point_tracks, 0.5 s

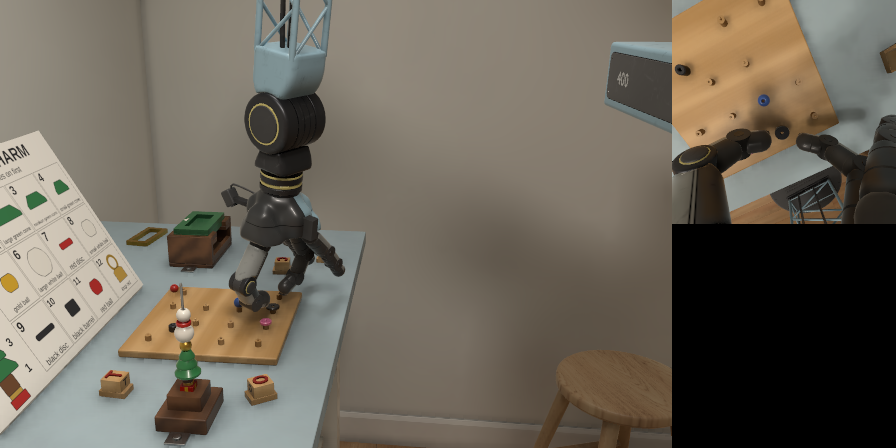R -94 110 1021, -10 90 42, 58 -29 76, 29, tips 0 -27 158, 30 123 159, 0 25 160, -30 124 157. Base. Camera 1261, 0 -95 -31
0: (277.3, 224.5, 0.971)
1: (261.7, 302.4, 1.003)
2: (283.0, 290.3, 1.040)
3: (0.000, -0.027, 0.158)
4: (0.030, 0.123, 0.159)
5: (0.000, 0.025, 0.160)
6: (-0.030, 0.124, 0.157)
base: (0.000, 0.000, 0.000)

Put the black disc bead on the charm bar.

0: (277.2, 233.7, 0.976)
1: (261.6, 311.2, 1.007)
2: (282.9, 299.0, 1.045)
3: (0.000, -0.028, 0.157)
4: (0.030, 0.125, 0.157)
6: (-0.030, 0.124, 0.158)
base: (0.000, 0.000, 0.001)
